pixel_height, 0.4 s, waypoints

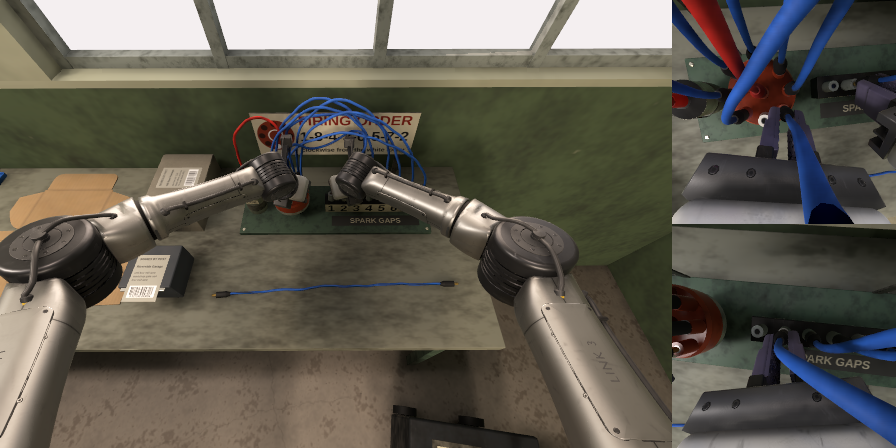R 26 605 483, -11 88 47, 96 -2 26, 14. L -103 575 455, 12 87 48, 97 1 -25, 14. Base. Head 0 58. Camera 709, 0 85 53, 100 0 0

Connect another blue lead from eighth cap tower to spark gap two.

R345196085500500500486 L295197115500500500486 B500500500
